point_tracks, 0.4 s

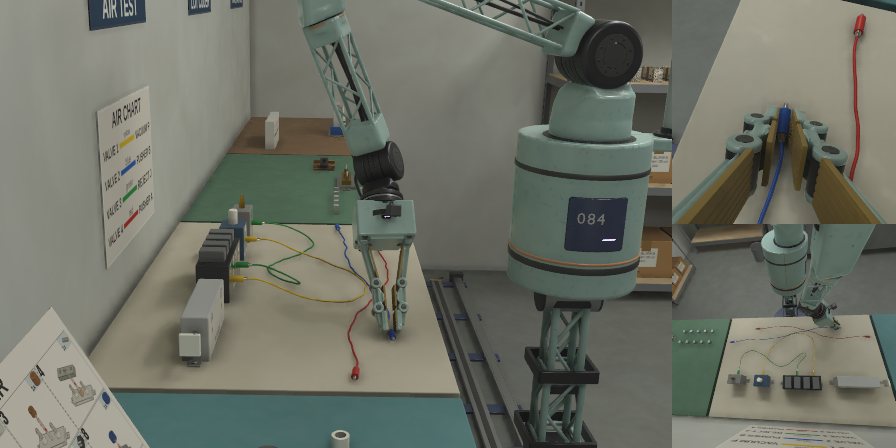R 105 187 1561, 5 92 -39, -99 1 -10, 11. Base. Camera 1484, 2 -96 -27
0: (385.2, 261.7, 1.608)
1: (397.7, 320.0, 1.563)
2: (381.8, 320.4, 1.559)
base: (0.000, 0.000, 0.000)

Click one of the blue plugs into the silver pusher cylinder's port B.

0: (388.1, 249.7, 1.602)
1: (392.9, 308.1, 1.554)
2: (382.2, 307.8, 1.555)
